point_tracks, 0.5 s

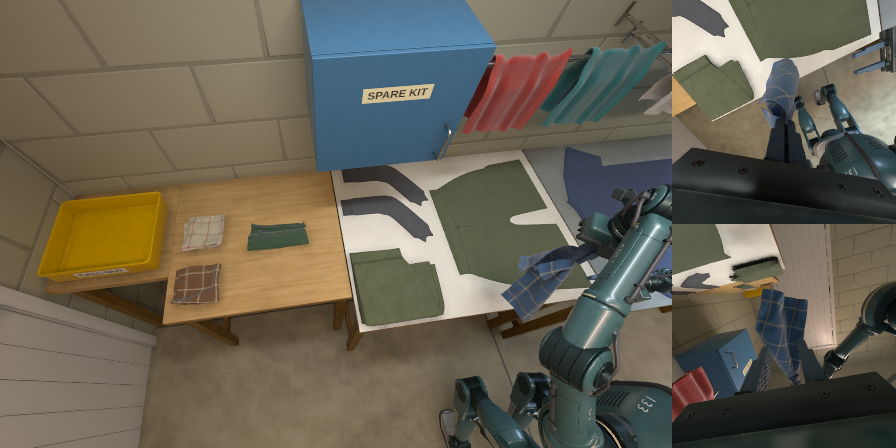R 782 184 905, -100 7 -2, 7 88 -47, 36. L 557 75 691, -3 50 87, 86 46 -23, 2. Base. Camera 1080, 2 -49 -87
0: (634.5, 281.4, 0.908)
1: (591.1, 275.3, 0.918)
2: (600.2, 293.6, 0.892)
10: (623.1, 230.8, 0.587)
11: (583.4, 258.0, 0.688)
12: (573.1, 253.3, 0.693)
base: (0.000, 0.000, 0.000)

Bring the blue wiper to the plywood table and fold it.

0: (634.5, 281.4, 0.908)
1: (591.1, 275.4, 0.918)
2: (600.2, 293.6, 0.892)
10: (623.2, 230.8, 0.587)
11: (582.9, 257.7, 0.688)
12: (573.7, 253.5, 0.693)
base: (0.000, 0.010, 0.000)
